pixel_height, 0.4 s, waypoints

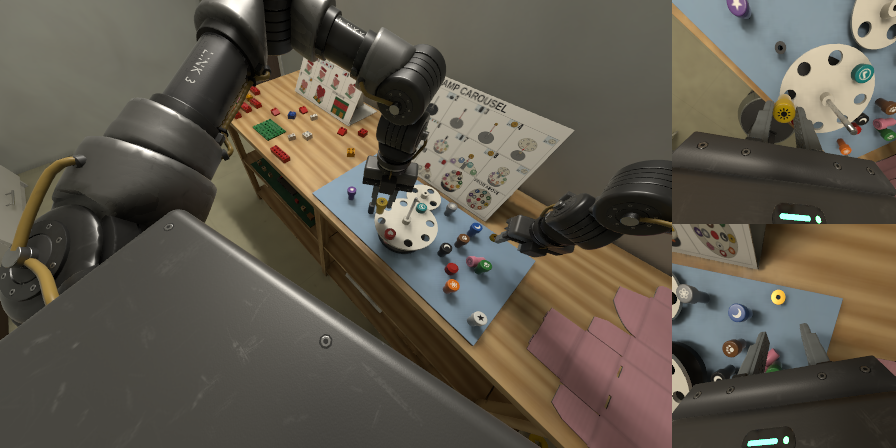R 453 508 283, 15 94 32, 90 0 -43, 44. L 118 445 370, 0 100 1, 97 0 -25, 29. Camera 597, 0 83 56, 100 0 0

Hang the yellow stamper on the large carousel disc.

R516245086502500499500 L418220143499504500495
